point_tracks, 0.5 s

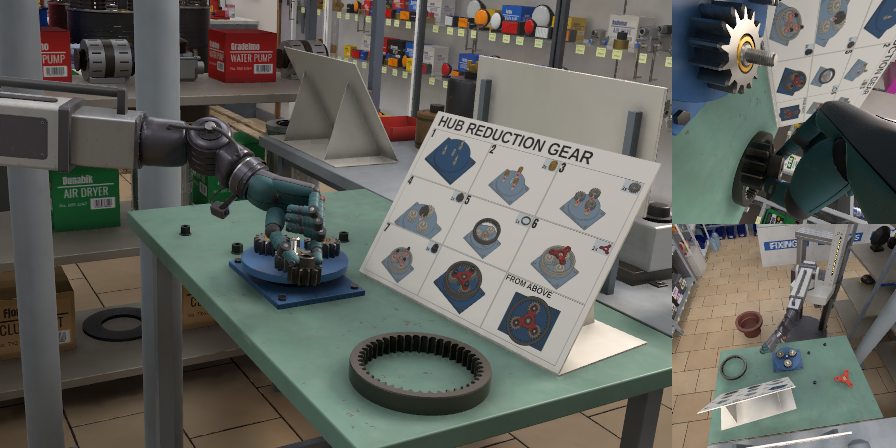R -40 45 1131, 22 78 -59, 95 -5 30, 4, tips 15 29 122, 18 63 123, 7 32 70, -8 29 64, -17 31 56. Base. Camera 480, 5 -95 -30
0: (290.0, 190.5, 1.202)
1: (297.8, 255.5, 1.127)
2: (314.3, 254.5, 1.134)
3: (0.015, 0.029, 0.122)
4: (0.018, 0.063, 0.123)
5: (0.007, 0.032, 0.070)
6: (-0.008, 0.029, 0.064)
7: (-0.017, 0.031, 0.056)
base: (0.000, 0.000, 0.000)

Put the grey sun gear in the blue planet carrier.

0: (273.2, 152.1, 1.276)
1: (293.9, 210.1, 1.208)
2: (305.8, 208.8, 1.217)
3: (0.019, 0.052, 0.113)
4: (0.020, 0.040, 0.115)
6: (-0.008, 0.029, 0.062)
7: (-0.017, 0.031, 0.057)
